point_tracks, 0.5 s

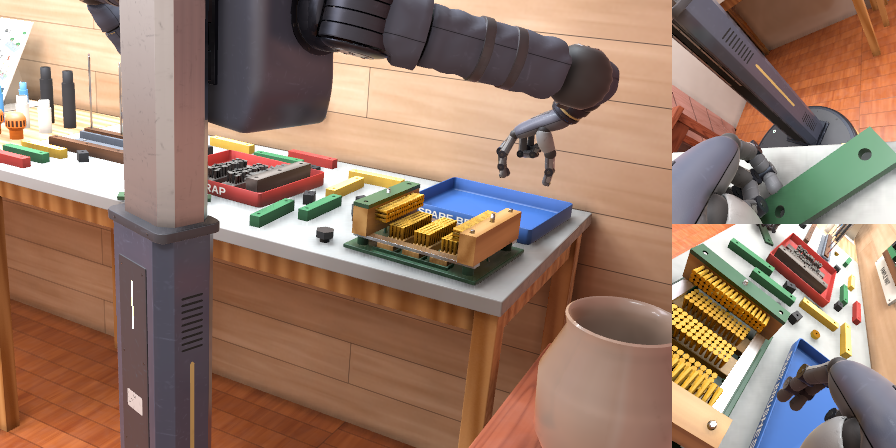R 366 -95 1602, -6 95 32, -82 -23 53, 70, tips 15 4 125, 24 89 126, 7 90 126, -10 41 66, -21 39 60. L -375 -51 1816, -6 94 32, -11 -33 94, 17, tips 17 -23 106, 17 -68 107, 6 -44 72, -10 -40 64, -21 -39 58. Base. Camera 561, 6 -94 -32
0: (532.6, 112.3, 1.564)
1: (546.6, 178.3, 1.578)
2: (502.9, 169.1, 1.626)
3: (0.015, 0.004, 0.125)
4: (0.024, 0.089, 0.126)
5: (0.007, 0.090, 0.126)
6: (-0.010, 0.041, 0.066)
7: (-0.021, 0.039, 0.060)
10: (163.6, 146.2, 1.778)
11: (164.7, 197.0, 1.834)
12: (163.2, 202.1, 1.799)
13: (0.017, -0.023, 0.106)
14: (0.017, -0.068, 0.107)
15: (0.006, -0.044, 0.072)
16: (-0.010, -0.040, 0.064)
17: (-0.021, -0.039, 0.058)
base: (0.000, 0.000, 0.000)

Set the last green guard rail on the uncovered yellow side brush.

0: (532.8, 112.3, 1.563)
1: (546.8, 178.3, 1.578)
2: (503.0, 169.1, 1.626)
4: (0.024, 0.090, 0.125)
6: (-0.010, 0.041, 0.065)
10: (173.6, 111.1, 1.742)
11: (174.3, 164.9, 1.791)
12: (174.0, 167.7, 1.770)
13: (0.018, -0.035, 0.103)
14: (0.019, -0.058, 0.103)
15: (0.007, -0.044, 0.067)
16: (-0.010, -0.040, 0.059)
17: (-0.021, -0.039, 0.054)
